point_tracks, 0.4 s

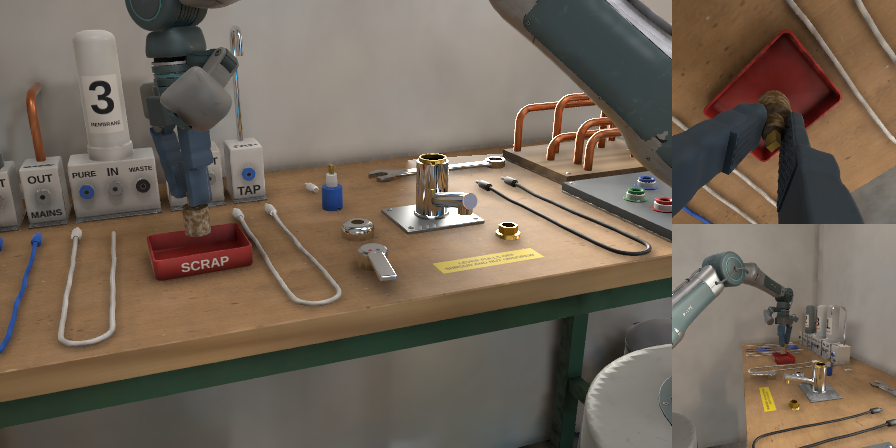R -184 -39 869, 8 95 32, 78 14 -61, 16. Camera 360, -3 -94 -35
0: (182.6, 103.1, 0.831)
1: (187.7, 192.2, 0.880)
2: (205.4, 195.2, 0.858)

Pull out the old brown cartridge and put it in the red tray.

0: (182.9, 106.0, 0.833)
1: (191.7, 195.4, 0.877)
2: (201.4, 197.1, 0.864)
